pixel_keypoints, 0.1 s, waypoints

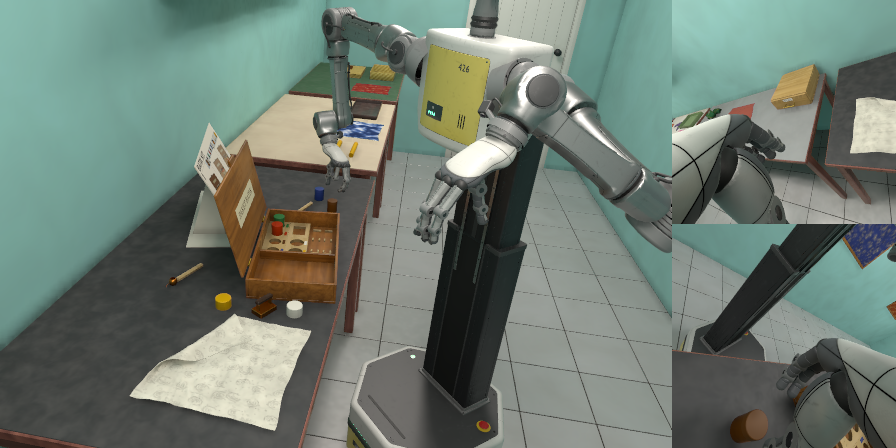R -2 -143 1931, -21 92 34, 64 39 -66, 55, tips 13 15 134, 26 86 136, 7 86 135, -11 44 71. L 191 -2 861, -6 89 46, 86 -19 48, 104, tips 9 10 133, 25 -112 135, 7 -113 135, -11 -113 131. Base. Camera 868, 6 -89 -46

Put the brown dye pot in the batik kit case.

R505401505491442507506453503t500501500i500500500m500500500r500500499 L628392500643486500586507500 B500500501
